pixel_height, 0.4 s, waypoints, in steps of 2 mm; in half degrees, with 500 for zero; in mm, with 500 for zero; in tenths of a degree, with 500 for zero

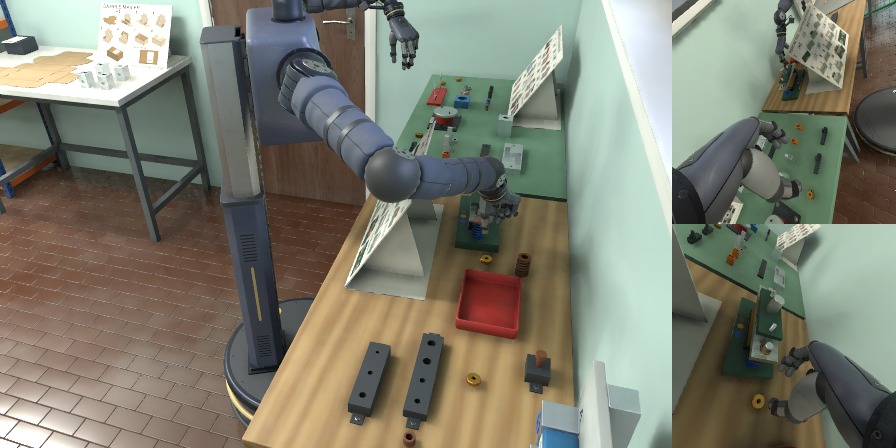R 348 765 1099, 0 100 0, 62 0 78, 41, tips 15 19 124, 24 74 126, 6 74 125, -10 40 66, -21 39 60. L 188 579 1769, 0 100 0, -45 0 89, 57, tips 15 -11 124, 24 -82 125, 6 -83 126, -10 -40 66, -21 -40 59. Base. Camera 1672, -2 56 83, 100 4 0

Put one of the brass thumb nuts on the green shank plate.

R486252415499510499499t500500500i500500500m500500500r500500500l500500500 L399061547500500500501t500500500i500500500m500500500r500500500l500500500 B500500500
